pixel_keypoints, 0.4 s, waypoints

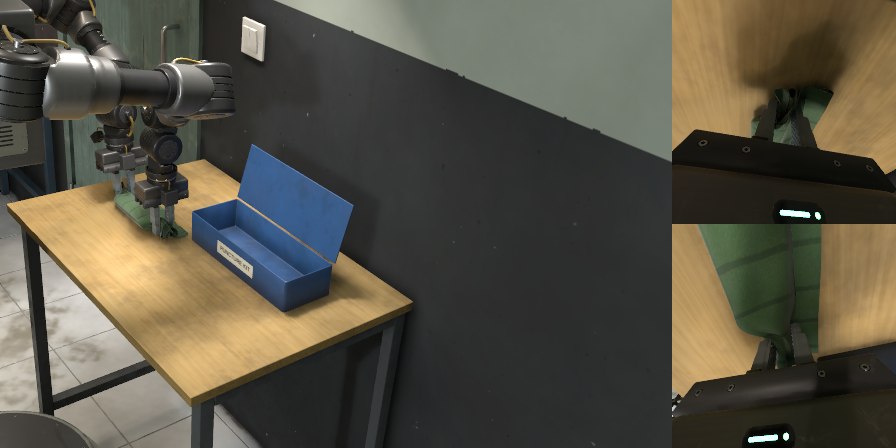R -397 8 1834, -9 87 49, 77 -25 59, 21. L -514 -71 1954, 0 92 39, 78 -25 58, 21. Base. Camera 934, 10 -87 -48

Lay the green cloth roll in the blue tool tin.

R326424495321496497333491494 L285375496296443494283448497 B500500500
